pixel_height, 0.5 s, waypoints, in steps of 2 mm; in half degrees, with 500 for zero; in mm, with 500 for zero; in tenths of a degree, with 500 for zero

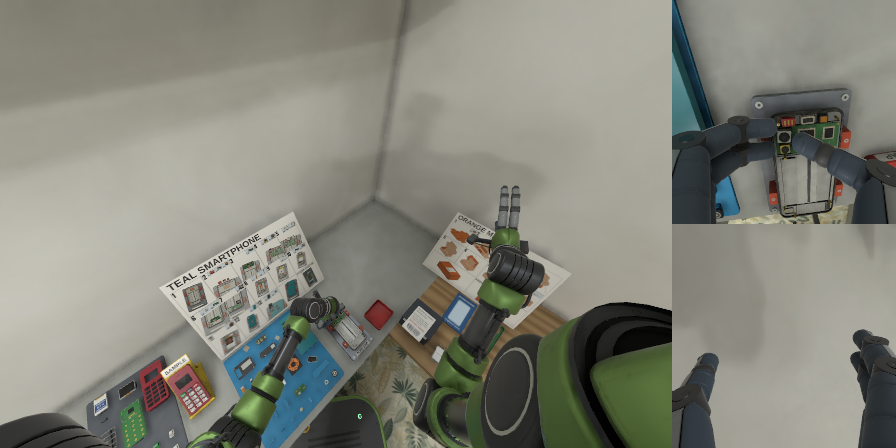R 470 433 456, 34 -20 92, -33 -94 -8, 126, tips 0 -75 146, 12 74 147, -12 74 147. L -21 915 331, 7 100 5, 83 -8 55, 13, tips 0 16 130, 12 -15 131, -12 -14 131. Base. Camera 1707, 0 73 68, 100 0 0

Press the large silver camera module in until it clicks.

R503209637500500500500t500500500i500500500m500500500 L330317398500500500501t500500500i500499500 B500500500
